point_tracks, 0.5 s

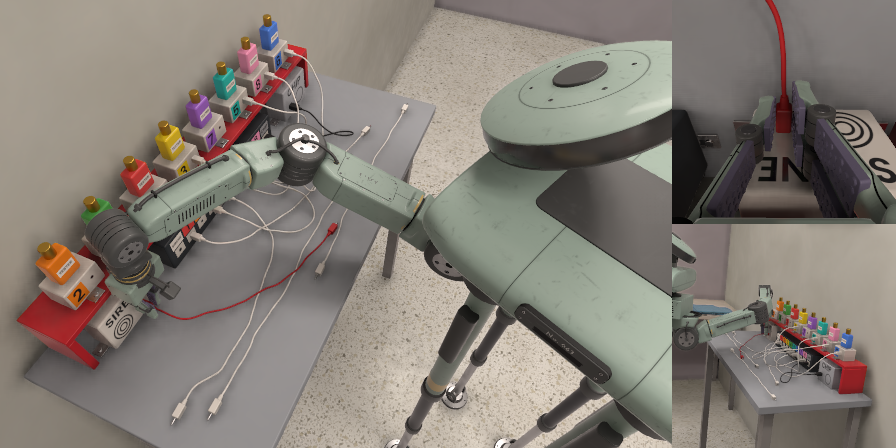R -365 156 938, -12 55 83, -40 74 -54, 13. Base. Camera 894, 0 -60 -80
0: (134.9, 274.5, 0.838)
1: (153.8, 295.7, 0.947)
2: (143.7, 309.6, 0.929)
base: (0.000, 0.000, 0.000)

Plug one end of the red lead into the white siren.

0: (136.9, 274.9, 0.839)
1: (156.1, 292.9, 0.951)
2: (142.0, 311.8, 0.926)
